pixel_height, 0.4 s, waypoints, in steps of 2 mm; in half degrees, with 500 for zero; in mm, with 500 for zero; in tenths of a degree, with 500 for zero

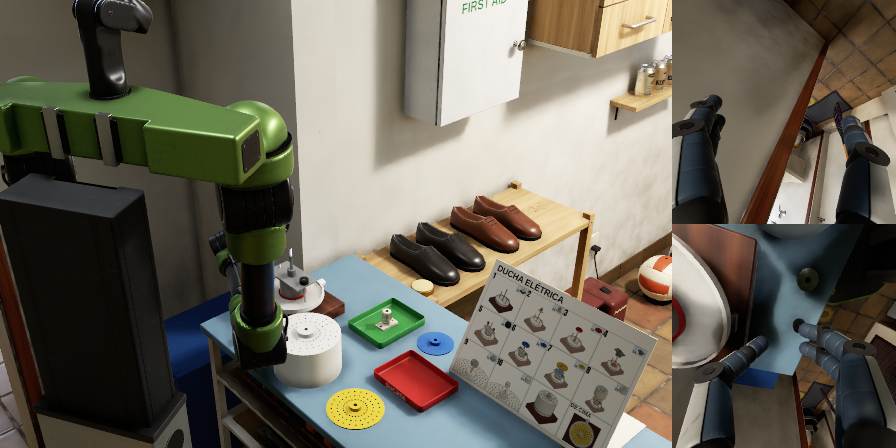R -246 1171 1652, -4 100 -2, -46 -3 -88, 33, tips 0 -26 145, 12 24 147, -12 24 147. L -855 1017 1924, -21 88 43, -37 33 -87, 126, tips 0 75 145, 12 -74 147, -12 -74 147. Base. Camera 2129, -1 49 87, 100 2 0

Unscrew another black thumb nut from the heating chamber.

R269283506500558497501t500500500i500500500m500501500 L034207556500500500500 B500500500
